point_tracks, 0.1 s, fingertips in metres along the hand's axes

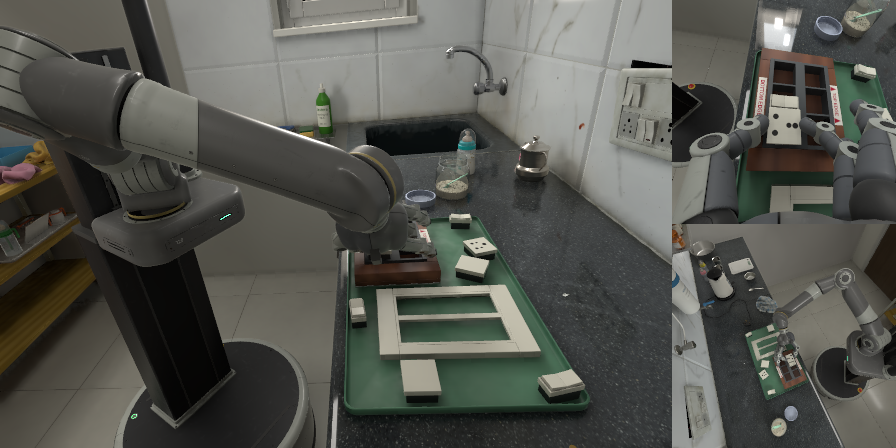R 79 36 731, 18 28 94, 98 -15 -14, 40, tips 0 -32 176, 30 95 176, 0 31 178, -30 95 176. Base. Camera 444, -9 -88 -46
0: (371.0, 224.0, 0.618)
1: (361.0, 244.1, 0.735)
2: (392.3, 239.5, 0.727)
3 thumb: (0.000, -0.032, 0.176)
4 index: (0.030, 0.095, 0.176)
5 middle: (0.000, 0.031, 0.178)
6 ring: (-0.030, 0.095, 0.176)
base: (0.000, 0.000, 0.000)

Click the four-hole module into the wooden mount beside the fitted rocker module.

0: (371.2, 224.6, 0.618)
1: (364.8, 243.5, 0.734)
2: (388.4, 240.1, 0.728)
3 thumb: (0.000, -0.023, 0.174)
5 middle: (0.000, 0.016, 0.174)
